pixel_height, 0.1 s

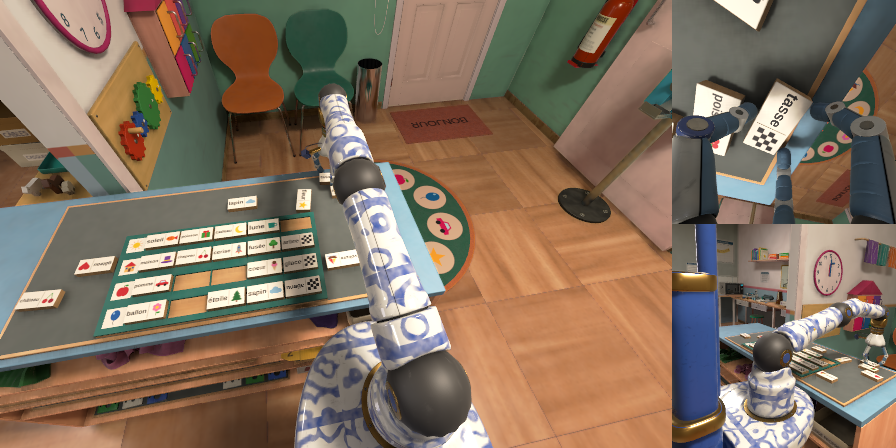R -12 635 708, -1 100 0, -5 0 100, 65, tips 0 -41 147, 35 20 146, -35 20 146. Base. Camera 663, 0 79 62, 100 0 0

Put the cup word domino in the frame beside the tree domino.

R331172028500500500487t500508500i493496500m507496500 B500500500
